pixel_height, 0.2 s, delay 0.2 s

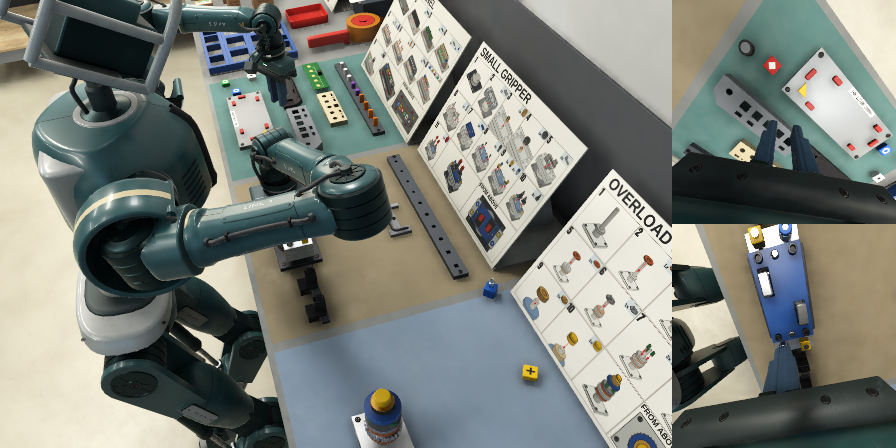R -153 838 854, 0 100 0, 96 0 27, 0. L -203 828 1329, 0 100 0, -72 0 69, 20. Base. Camera 938, -5 69 72, 100 7 0

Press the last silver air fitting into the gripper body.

R287233097 B500500500
